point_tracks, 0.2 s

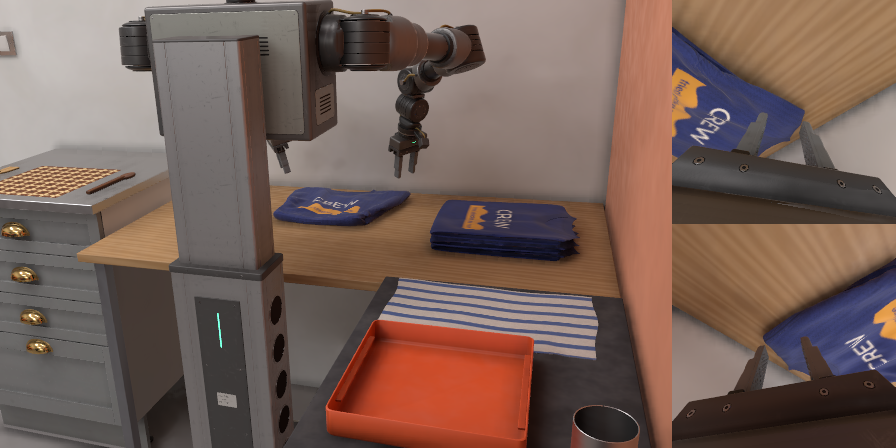R 207 -159 2004, -4 83 55, -79 31 -53, 46. L -162 -183 2112, 24 85 46, -29 -39 87, 46. Base. Camera 628, -4 -94 -33
0: (407.9, 134.0, 1.938)
1: (411.9, 167.2, 2.022)
2: (395.6, 173.1, 1.987)
10: (273.0, 130.8, 2.056)
11: (281.5, 162.2, 2.141)
12: (286.2, 168.8, 2.083)
base: (0.000, 0.000, 0.000)

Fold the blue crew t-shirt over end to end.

0: (408.7, 134.6, 1.942)
1: (411.9, 168.0, 2.024)
2: (396.6, 173.1, 1.993)
10: (273.4, 131.7, 2.061)
11: (282.0, 163.3, 2.143)
12: (287.0, 169.0, 2.091)
